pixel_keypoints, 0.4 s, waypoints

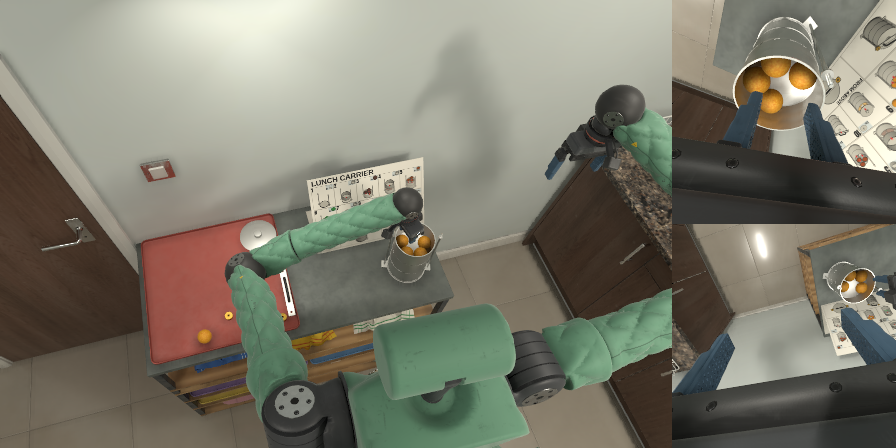R 565 -130 1159, -3 50 86, -97 18 -14, 110. L 226 30 1534, 14 42 90, -49 -76 43, 44. Base. Camera 1611, 3 -51 -86

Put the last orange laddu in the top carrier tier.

R759368500 L522517485517528486532549488 B500500500
